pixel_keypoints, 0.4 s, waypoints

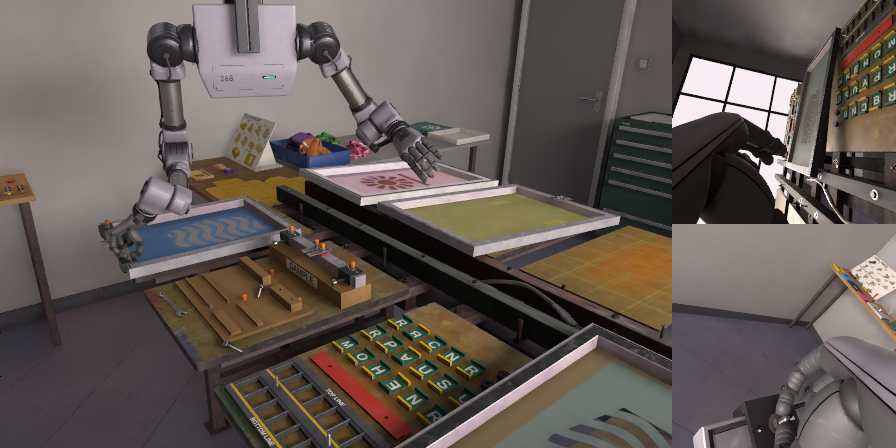R -588 96 1489, 1 93 36, -98 -7 21, 0, tips 14 35 109, 22 54 110, 5 45 63, -12 43 56, -28 39 51. L 237 -128 1383, 62 79 1, 13 -11 99, 96, tips 15 12 123, 26 -105 124, 5 -106 125, -16 -106 122, -40 -102 103. Base. Camera 668, 0 -93 -36

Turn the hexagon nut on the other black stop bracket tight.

R286491498298547506288551492t500496500i500505500m500500500r500500500l500499500 L560373500 B500500500
